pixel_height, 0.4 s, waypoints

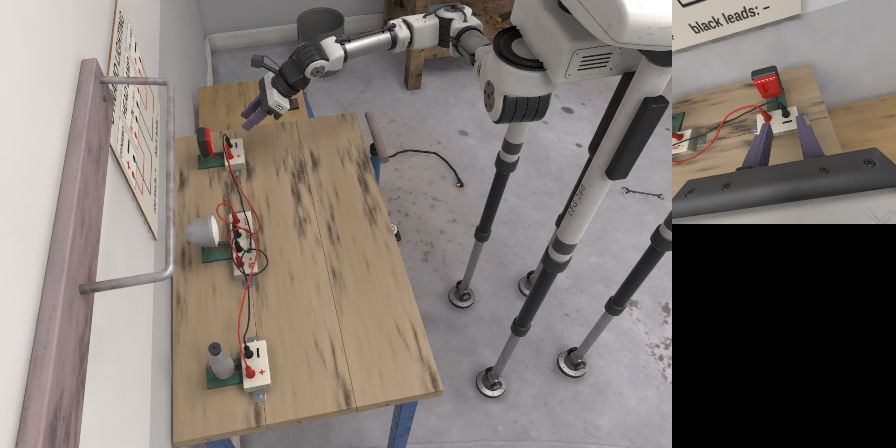R -239 890 1021, -74 65 -14, -18 0 98, 33. Camera 992, -2 79 61, 100 2 0

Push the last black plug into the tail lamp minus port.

R260091178501499499500
